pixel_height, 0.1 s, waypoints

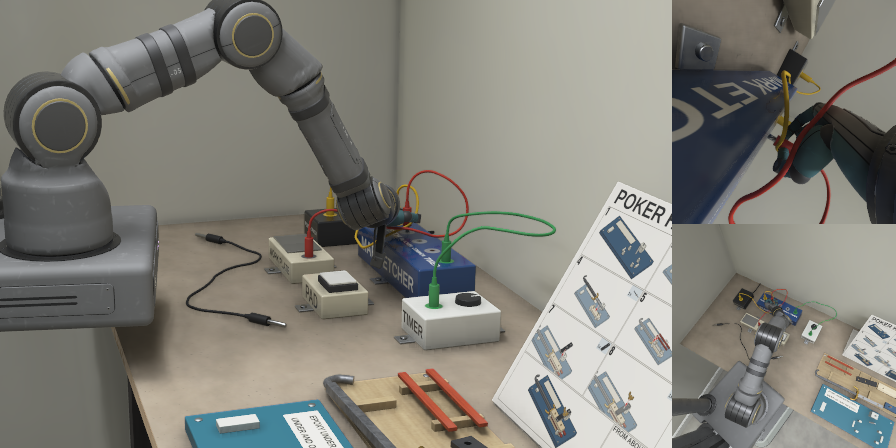R 123 479 1719, 77 33 54, -57 0 82, 2, tips 9 28 89, 15 48 92, 6 38 53. Base. Camera 558, 0 27 96, 100 -1 0

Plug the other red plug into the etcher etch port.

R410219079499500500503t505495502i499508499m500497507 B501499500
